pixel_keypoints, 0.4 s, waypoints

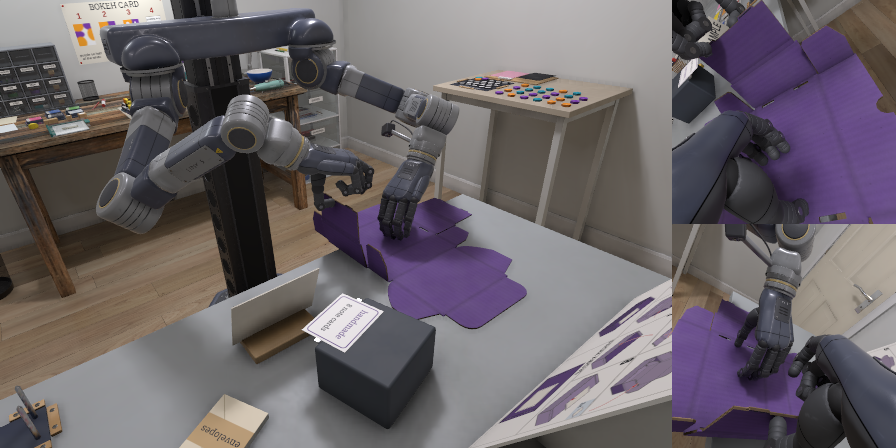R 22 -41 789, 30 79 53, 92 -39 7, 29, tips 15 17 107, 16 77 107, 6 44 74, -10 40 66, -21 39 60. L 131 2 900, 6 87 49, 65 -40 64, 53, tips 15 -13 124, 21 -80 125, 5 -81 125, -12 -81 122, -28 -82 110. Base. Camera 473, -5 -87 -50

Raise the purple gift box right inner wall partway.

R491357478499454479520442479t501499500i500501500m500500500r500500500l500501500 L562433511568503504553520516t500489499i500499500m499498500r500497500l500497500 B500500501
